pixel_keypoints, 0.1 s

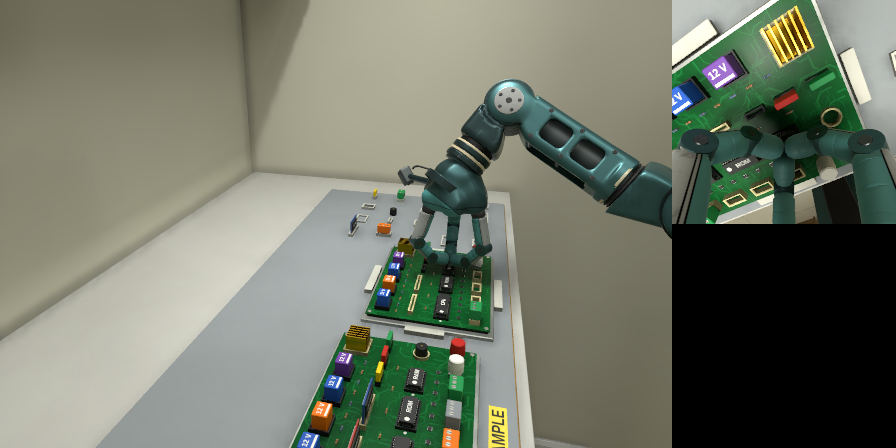R 173 60 771, 0 92 38, 97 -10 23, 3, tips 0 -10 136, 9 5 137, -8 5 137. Base. Camera 388, 0 -92 -38

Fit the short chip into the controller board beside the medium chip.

R618450502605561503617559501t500504500i496497500m504498500 B500500500
